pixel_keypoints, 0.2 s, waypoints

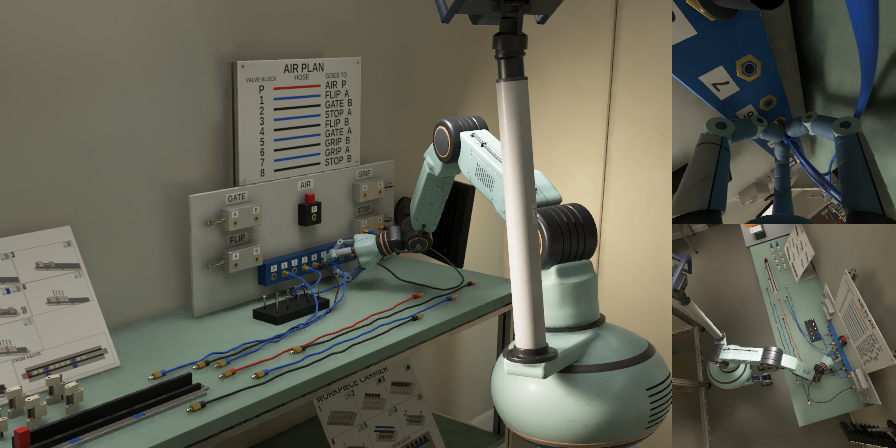R -23 102 2333, -91 31 29, 0 69 -72, 6, tips 0 -8 128, 10 4 132, -12 4 132. Base. Camera 659, 1 -98 -21

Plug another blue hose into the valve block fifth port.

R532536500490554499490560501t500503498i492496494m508496494
